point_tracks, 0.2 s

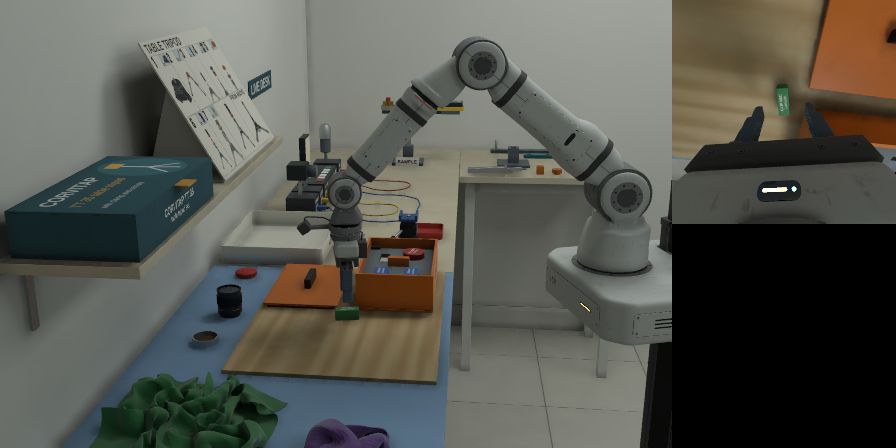R 22 144 1802, 2 96 29, -6 -29 96, 59. Base. Camera 743, -2 -96 -29
0: (344.3, 236.6, 1.768)
1: (346.7, 296.5, 1.765)
2: (344.0, 283.3, 1.840)
base: (0.000, 0.000, 0.000)

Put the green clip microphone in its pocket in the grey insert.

0: (344.4, 237.0, 1.768)
1: (346.7, 296.9, 1.765)
2: (344.0, 283.6, 1.840)
